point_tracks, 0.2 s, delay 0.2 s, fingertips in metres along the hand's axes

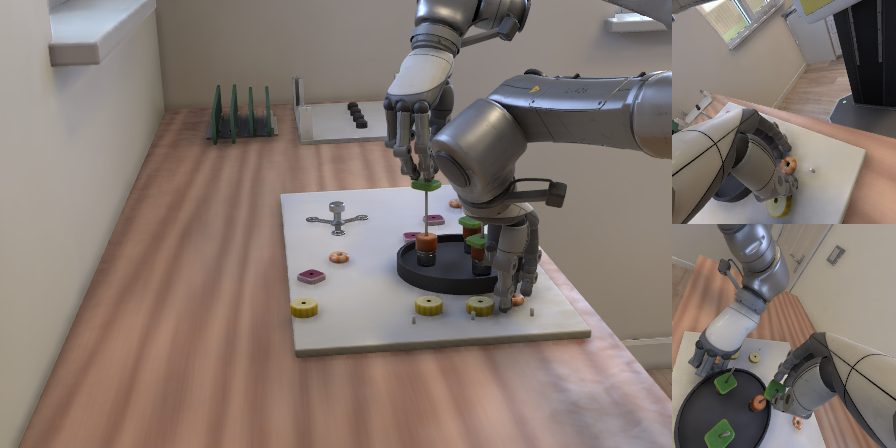R 117 -74 1185, 6 94 32, -54 31 -78, 16, tips 16 34 134, 26 66 135, 7 67 135, -11 44 71. L 214 83 1119, 3 95 32, -43 30 -85, 36, tips 14 -25 134, 26 -77 135, 6 -77 135, -11 -43 71. Base. Camera 473, -3 -95 -32
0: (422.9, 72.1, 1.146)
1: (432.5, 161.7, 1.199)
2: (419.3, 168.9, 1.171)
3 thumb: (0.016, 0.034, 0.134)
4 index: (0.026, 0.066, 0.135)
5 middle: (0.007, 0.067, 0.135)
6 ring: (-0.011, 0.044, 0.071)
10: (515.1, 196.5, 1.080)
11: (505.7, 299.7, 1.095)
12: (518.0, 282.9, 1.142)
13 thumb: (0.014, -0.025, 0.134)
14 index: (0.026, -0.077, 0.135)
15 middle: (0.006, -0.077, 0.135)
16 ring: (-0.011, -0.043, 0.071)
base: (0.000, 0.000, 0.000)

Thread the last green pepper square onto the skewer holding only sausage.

0: (422.8, 72.0, 1.146)
1: (430.6, 162.6, 1.195)
2: (421.1, 167.9, 1.175)
3 thumb: (0.016, 0.041, 0.133)
4 index: (0.025, 0.061, 0.135)
5 middle: (0.007, 0.061, 0.134)
6 ring: (-0.011, 0.044, 0.069)
10: (514.7, 196.9, 1.081)
11: (505.4, 300.1, 1.096)
12: (517.7, 283.2, 1.143)
13 thumb: (0.014, -0.025, 0.135)
